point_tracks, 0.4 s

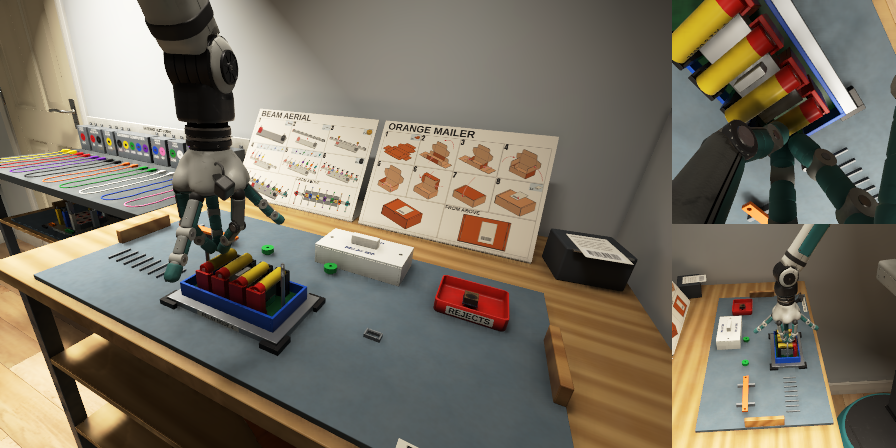R -184 30 510, -5 92 38, -89 -21 39, 2, tips 0 -8 147, 111 -36 131, 7 8 148, -6 5 151, -111 -36 131. Base. Camera 338, 5 -92 -38
0: (210.9, 166.8, 0.464)
1: (223.2, 244.0, 0.506)
2: (212.7, 240.7, 0.515)
3: (0.000, -0.008, 0.147)
4: (0.111, -0.036, 0.131)
5: (0.007, 0.008, 0.148)
6: (-0.006, 0.005, 0.151)
7: (-0.111, -0.036, 0.131)
base: (0.000, 0.000, 0.000)

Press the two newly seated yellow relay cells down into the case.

0: (211.3, 173.0, 0.468)
1: (223.1, 249.0, 0.510)
2: (213.5, 245.9, 0.517)
3: (0.000, -0.002, 0.144)
4: (0.110, -0.036, 0.132)
5: (0.002, 0.003, 0.145)
6: (0.000, 0.000, 0.148)
7: (-0.110, -0.036, 0.132)
